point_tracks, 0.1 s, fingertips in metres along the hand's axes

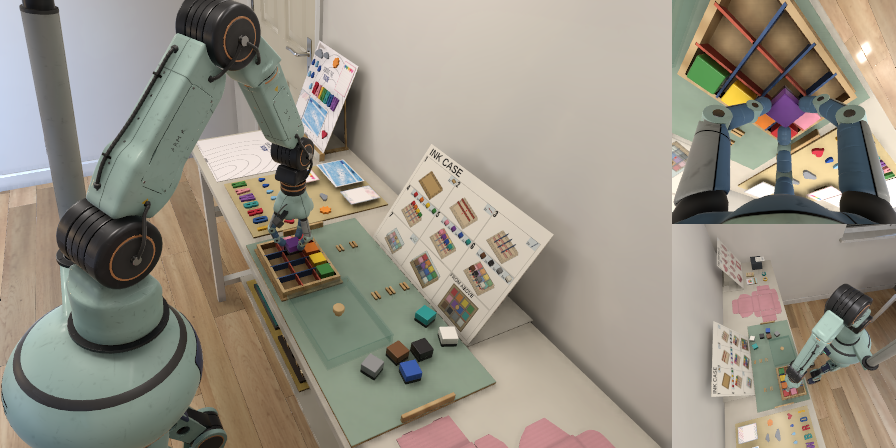R -105 40 1231, -4 81 59, -65 -47 60, 37, tips 0 -25 146, 24 14 146, -23 14 146. Base. Camera 836, 4 -81 -59
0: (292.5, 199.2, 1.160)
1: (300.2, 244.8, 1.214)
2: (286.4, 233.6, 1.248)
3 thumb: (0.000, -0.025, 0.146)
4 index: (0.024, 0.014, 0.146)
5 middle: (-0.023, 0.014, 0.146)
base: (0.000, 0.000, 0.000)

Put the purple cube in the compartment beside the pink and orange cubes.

0: (292.4, 200.9, 1.159)
1: (298.2, 244.4, 1.220)
2: (288.1, 236.0, 1.245)
3 thumb: (0.000, -0.019, 0.144)
4 index: (0.017, 0.010, 0.143)
5 middle: (-0.016, 0.010, 0.143)
